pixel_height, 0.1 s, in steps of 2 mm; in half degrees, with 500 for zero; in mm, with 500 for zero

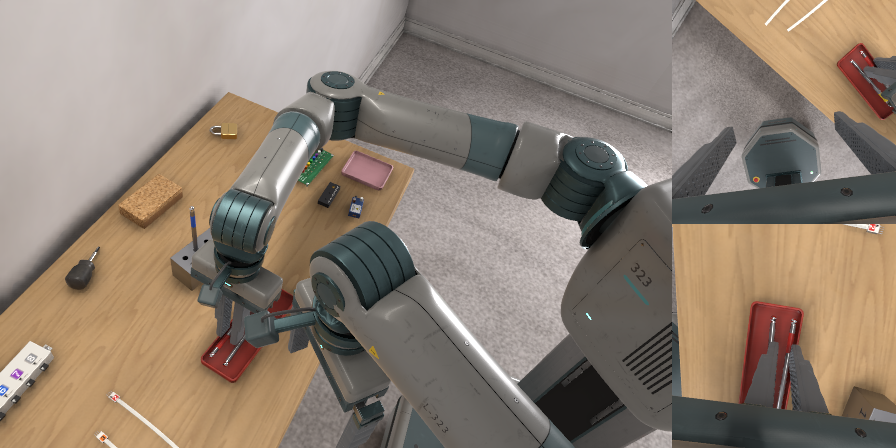R -49 803 421, -5 99 -9, -88 0 48, 16. L 80 622 254, 0 100 0, -44 0 90, 128. Camera 1689, 12 76 64, 99 -16 0

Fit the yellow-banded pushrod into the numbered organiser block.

R237328443482498509500 L320391534500500500500
